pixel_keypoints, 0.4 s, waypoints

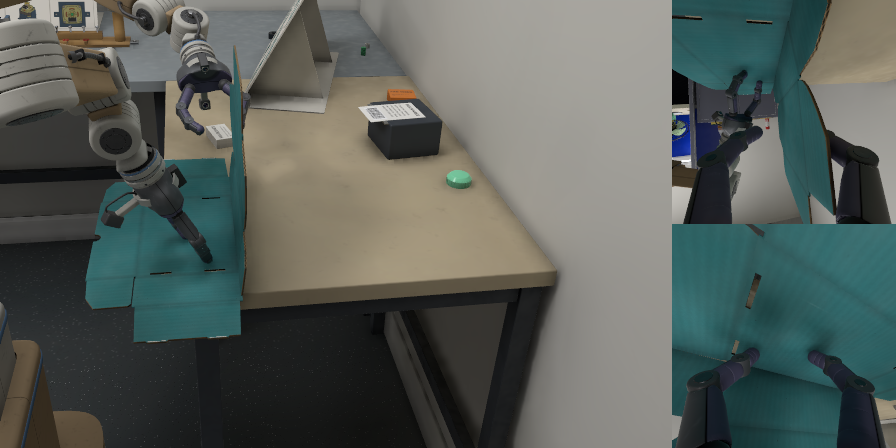R -216 29 1124, 31 66 69, -57 -45 69, 56, tips 0 -37 146, 0 36 146. L -193 -164 1212, 31 79 -53, 94 -17 29, 50, tips 0 34 146, 0 -33 147. Base. Camera 636, 5 -85 -52

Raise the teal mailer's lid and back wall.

R320457507364552511348526501t500510500i500502503 L323288491364353493330381512t500498500i500500500
